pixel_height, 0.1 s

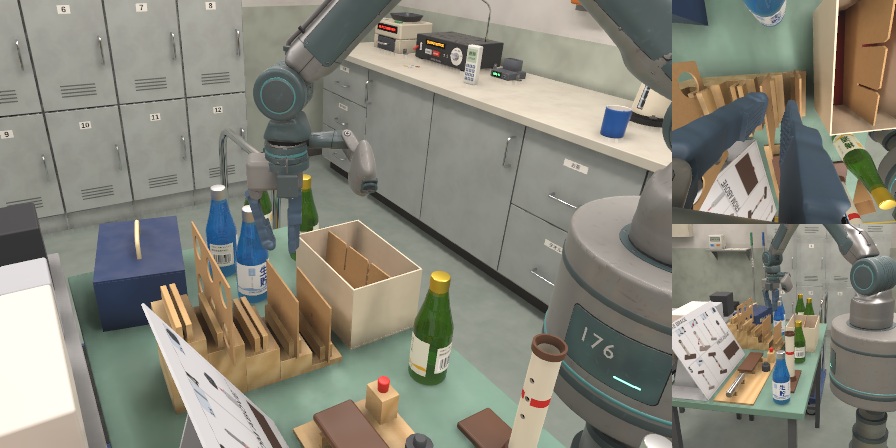R -64 439 769, 1 100 0, 99 -1 11, 20. Base. Camera 628, 1 46 89, 100 -3 0

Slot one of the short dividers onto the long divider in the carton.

R282242191500481501500 B500500500
